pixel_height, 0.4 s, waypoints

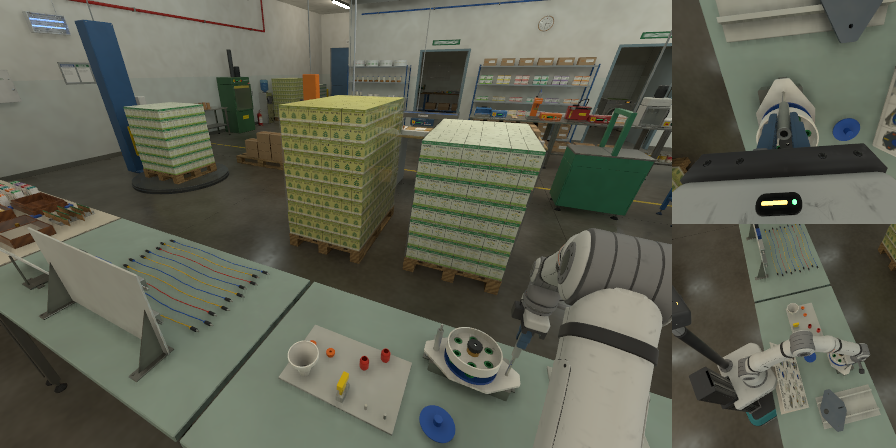R 501 641 524, 0 100 0, -44 0 -90, 17. Base. Camera 838, 0 48 88, 100 0 0

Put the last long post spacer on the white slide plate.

R513356129500500500483 B500500500
